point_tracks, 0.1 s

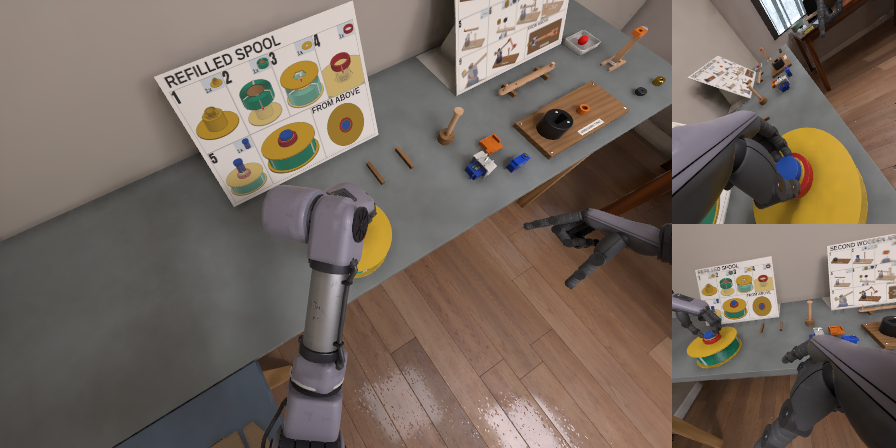R 391 51 542, -60 54 59, -26 -83 49, 71, tips 15 -12 123, 26 105 125, 5 43 74, -11 40 66, -27 38 60. L 35 8 603, 1 40 92, -73 63 -26, 31, tips 15 -24 125, 22 -69 125, 5 -71 125, -12 -43 56, -28 -40 50. Base. Camera 646, -1 -40 -92
0: (628.4, 214.1, 0.472)
1: (566.7, 273.9, 0.520)
2: (535.4, 229.8, 0.564)
3: (0.015, -0.012, 0.123)
4: (0.026, 0.105, 0.125)
5: (0.005, 0.043, 0.074)
6: (-0.011, 0.040, 0.066)
7: (-0.027, 0.038, 0.060)
10: (355.5, 198.8, 0.493)
11: (343.3, 235.1, 0.596)
12: (361.5, 218.9, 0.610)
13: (0.015, -0.024, 0.125)
14: (0.022, -0.069, 0.125)
15: (0.005, -0.071, 0.125)
16: (-0.012, -0.043, 0.056)
17: (-0.028, -0.040, 0.050)
base: (0.000, 0.000, 0.000)

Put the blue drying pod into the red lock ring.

0: (628.5, 213.8, 0.472)
1: (566.7, 273.7, 0.519)
2: (535.5, 229.5, 0.564)
7: (-0.027, 0.037, 0.059)
10: (355.5, 198.8, 0.493)
11: (343.7, 234.7, 0.596)
12: (361.2, 219.1, 0.609)
13: (0.015, -0.023, 0.124)
14: (0.022, -0.070, 0.126)
17: (-0.027, -0.039, 0.051)
